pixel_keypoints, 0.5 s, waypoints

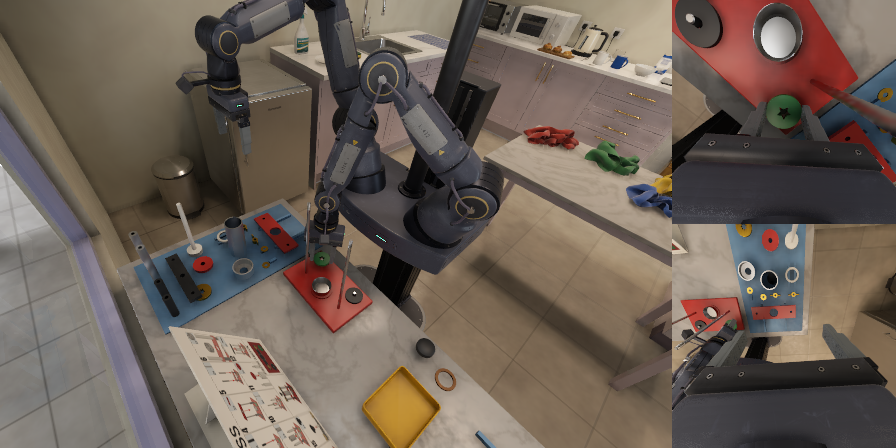R -259 -217 764, -9 71 70, -67 -56 48, 110. L -43 103 922, -11 79 60, -99 -15 3, 49. Base. Camera 762, 9 -71 -70

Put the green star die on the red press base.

R390300500411388500385356500 L488506507475549506494553507 B500500500
